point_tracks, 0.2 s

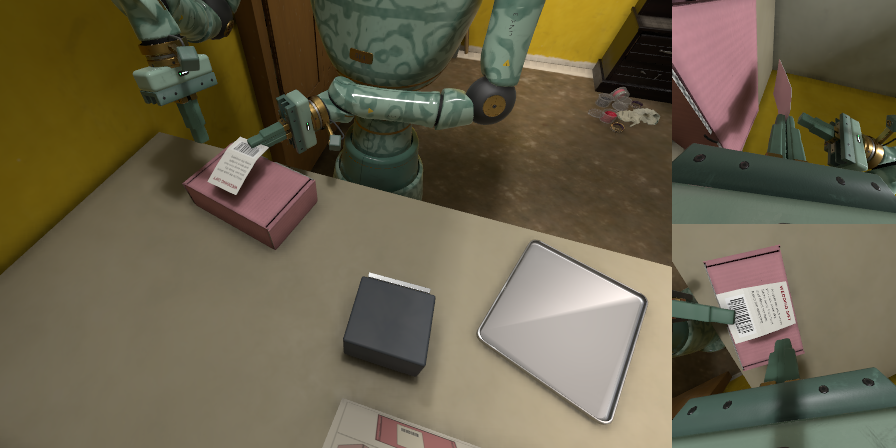R -246 -161 577, 11 77 63, -56 57 -60, 0. L -158 -157 624, -83 50 -23, -11 -57 -82, 0. Base. Camera 546, -3 -59 -81
0: (170.1, 61.8, 0.501)
1: (203.5, 131.8, 0.583)
2: (194.5, 136.2, 0.571)
10: (306.7, 116.8, 0.652)
11: (252.8, 138.8, 0.615)
12: (256.0, 146.7, 0.632)
base: (0.000, 0.000, 0.000)

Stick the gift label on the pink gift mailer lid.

0: (167.1, 69.2, 0.495)
1: (201.0, 139.0, 0.576)
2: (191.8, 143.6, 0.564)
10: (301.4, 121.3, 0.679)
11: (248.8, 140.8, 0.640)
12: (251.8, 148.5, 0.656)
